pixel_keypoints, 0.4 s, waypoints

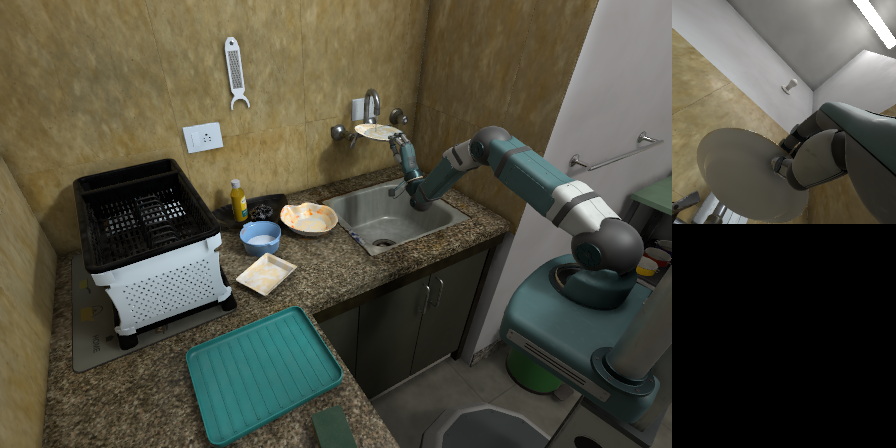R 194 -290 1285, -46 -63 62, 12 -74 -67, 0, tips 16 47 121, 20 58 125, 2 57 126. Base. Camera 762, 1 -82 -57

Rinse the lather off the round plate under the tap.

R576402502555378502556371502t504527484i500473487m503486493 B500500500
